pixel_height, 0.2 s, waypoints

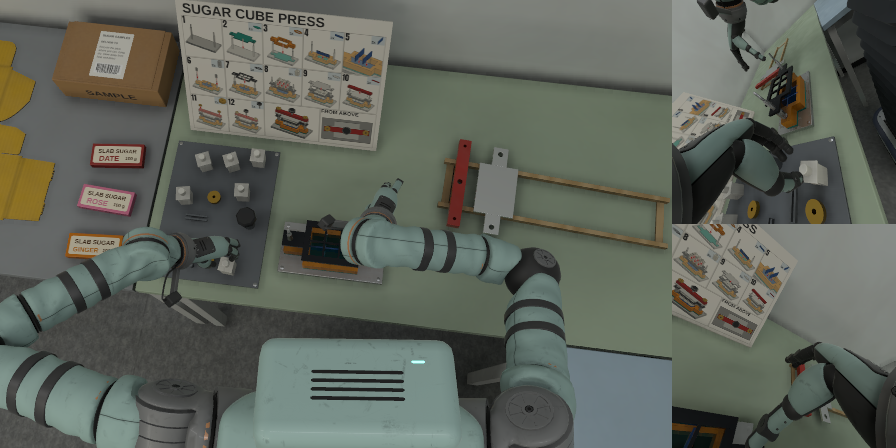R 77 1089 365, -9 99 13, 52 -7 85, 81, tips 12 -17 100, 17 92 103, 3 95 102. L -225 1148 280, 0 100 0, -88 0 -47, 24, tips 13 -21 104, 19 -58 105, 5 -57 105. Base. Camera 1234, 0 96 29, 100 0 0

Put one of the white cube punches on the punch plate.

R391200157506517505500t500500500i500504498m500500500 L221260076500500500501t500501500i500501500m500500500 B500500500
